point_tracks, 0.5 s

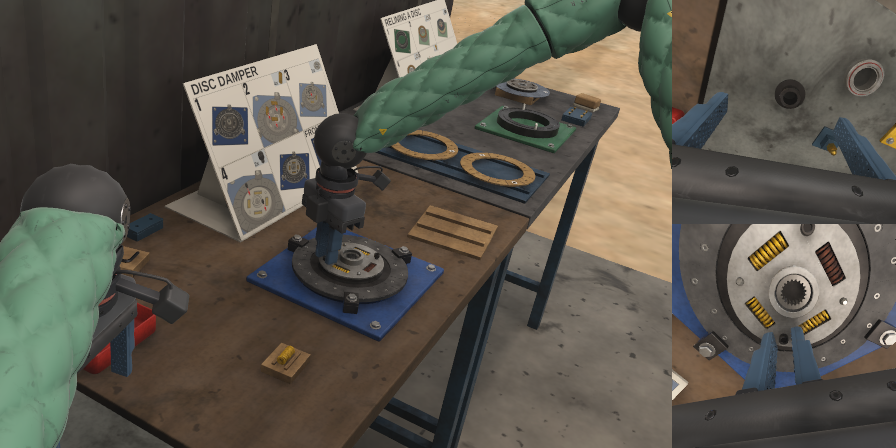R -16 50 1260, -12 87 48, 61 45 -65, 17. L -246 173 726, -12 87 48, -32 43 -85, 110. Camera 707, 12 -87 -48
0: (334.2, 189.9, 1.201)
1: (319.4, 246.9, 1.271)
2: (332.3, 257.1, 1.248)
10: (80.6, 299.0, 0.668)
11: (43.3, 442.9, 0.671)
12: (122.9, 359.8, 0.781)

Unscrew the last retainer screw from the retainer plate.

0: (333.8, 189.6, 1.202)
1: (322.0, 249.1, 1.267)
2: (329.0, 254.6, 1.253)
10: (81.1, 298.4, 0.669)
11: (43.8, 442.2, 0.671)
12: (123.4, 359.4, 0.781)
